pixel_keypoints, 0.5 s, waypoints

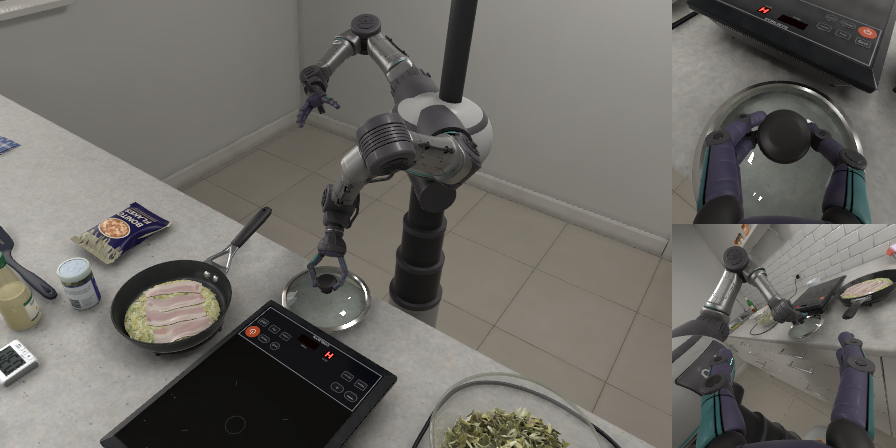R -43 -263 1283, 10 66 -74, -91 36 20, 83, tips 0 -50 96, 8 49 97, -8 49 97. L -18 118 1051, -15 96 -22, -98 -12 13, 28, tips 0 22 95, 8 -19 96, -8 -16 96. Camera 797, 1 -79 -61

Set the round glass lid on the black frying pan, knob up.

R478299500 L500462473482550471499554473t500477491i500522492m500518493
